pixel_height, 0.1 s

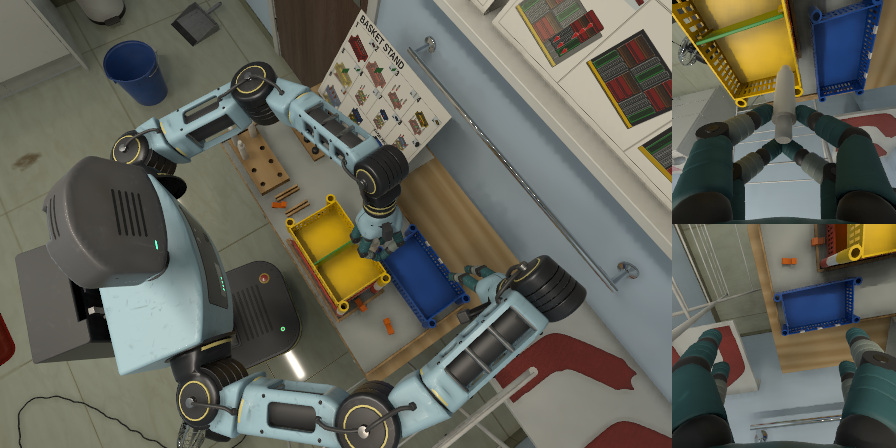R 301 697 66, 0 100 0, -39 0 92, 112, tips 19 -66 131, 19 66 131, -19 66 131, -19 -66 131. L 117 733 182, 10 93 -35, 95 1 30, 16, tips 18 16 130, 19 -16 131, -19 -7 128, -19 5 127. Base. Camera 1066, 4 95 31, 100 -4 0

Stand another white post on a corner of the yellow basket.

R477303369500500500500i500500500m500500500 L393271321500499498485t500489496i500518492m500507497r500493497 B500500500
